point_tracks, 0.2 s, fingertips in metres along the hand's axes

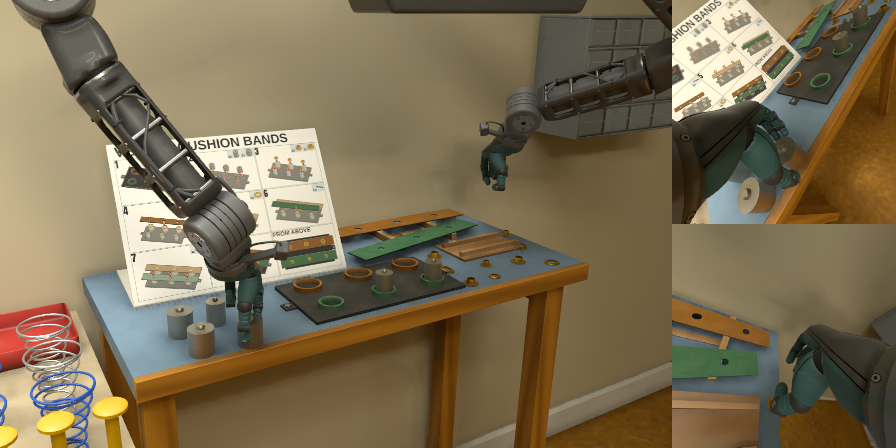R 357 -80 1500, 1 95 32, -13 -31 94, 21, tips 16 22 106, 17 72 107, 6 43 74, -10 40 66. L -136 155 1024, 1 95 31, 0 31 -95, 59, tips 15 -10 124, 24 -84 125, 6 -83 125, -10 -40 66. Base. Camera 500, 0 -95 -31
0: (494.6, 136.3, 1.461)
1: (494.0, 190.6, 1.480)
2: (487.7, 185.9, 1.519)
3 thumb: (0.016, 0.022, 0.106)
4 index: (0.017, 0.072, 0.107)
5 middle: (0.006, 0.043, 0.074)
6 ring: (-0.010, 0.040, 0.066)
10: (243.7, 250.3, 0.986)
11: (244.7, 334.2, 0.986)
12: (251.0, 311.1, 1.061)
13 thumb: (0.015, -0.010, 0.124)
14 index: (0.024, -0.084, 0.125)
15 middle: (0.006, -0.083, 0.125)
16 ring: (-0.010, -0.040, 0.066)
base: (0.000, 0.000, 0.000)

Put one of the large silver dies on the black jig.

3 thumb: (0.016, 0.022, 0.107)
10: (243.5, 251.1, 0.986)
11: (244.4, 335.1, 0.986)
12: (250.8, 311.9, 1.061)
15 middle: (0.006, -0.084, 0.125)
